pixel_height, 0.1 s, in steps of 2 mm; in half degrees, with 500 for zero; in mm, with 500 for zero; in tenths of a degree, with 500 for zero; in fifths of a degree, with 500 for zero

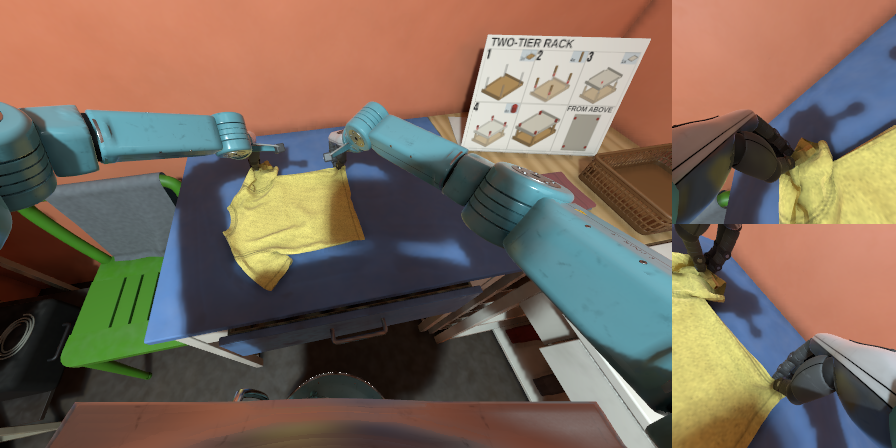R 8 466 528, -2 100 6, -36 -6 93, 0, tips 16 46 122, 22 54 125, 4 52 123. L -220 457 517, -4 99 11, 30 11 -95, 0, tips 15 -43 122, 21 -55 126, 5 -52 124. Base. Head 0 55. Camera 1289, 0 82 57, 100 0 0

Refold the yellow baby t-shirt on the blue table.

R339165413501500501500t503525486i497479489m501494497 L254163423508505502500t505472485i499524488m500508497 B500500500
